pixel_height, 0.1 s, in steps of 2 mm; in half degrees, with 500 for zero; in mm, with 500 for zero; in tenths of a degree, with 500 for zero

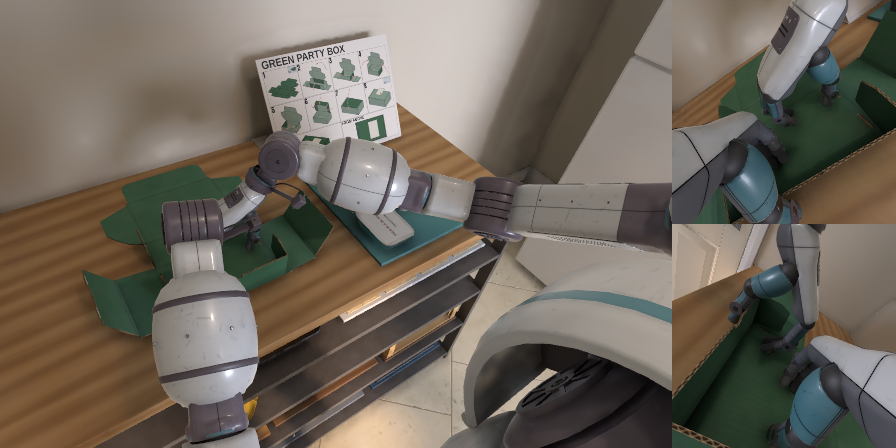R -161 767 665, -3 100 5, -90 -1 -44, 57, tips 21 19 153, 30 97 155, 6 96 154. L -185 755 537, 16 96 -22, 56 -27 -78, 58, tips 21 -18 153, 30 -96 155, 6 -97 155. Base. Camera 1650, 7 71 70, 100 -9 0

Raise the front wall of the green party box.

R233250436500500499501t502499501i500498500 L208292443493500495496t500496500i500500500m500500501 B500500500
